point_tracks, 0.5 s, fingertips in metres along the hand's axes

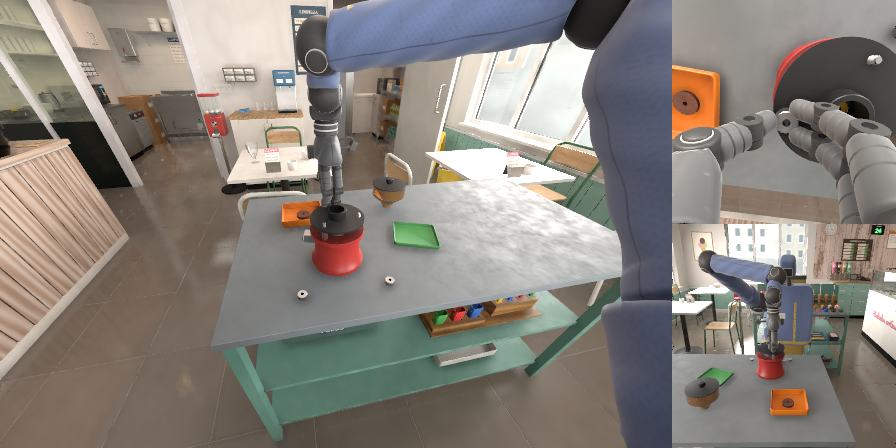R -24 -77 656, 0 82 57, 30 54 -78, 11, tips 0 -18 176, 15 15 177, -15 16 177. Camera 1335, 0 -82 -57
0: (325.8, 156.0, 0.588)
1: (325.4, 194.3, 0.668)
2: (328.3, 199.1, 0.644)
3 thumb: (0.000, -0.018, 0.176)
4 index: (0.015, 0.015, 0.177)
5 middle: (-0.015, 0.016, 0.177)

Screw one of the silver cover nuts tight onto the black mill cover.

0: (326.9, 156.6, 0.588)
1: (329.7, 195.8, 0.663)
2: (325.8, 198.5, 0.649)
3 thumb: (0.000, -0.010, 0.173)
5 middle: (-0.015, 0.009, 0.175)
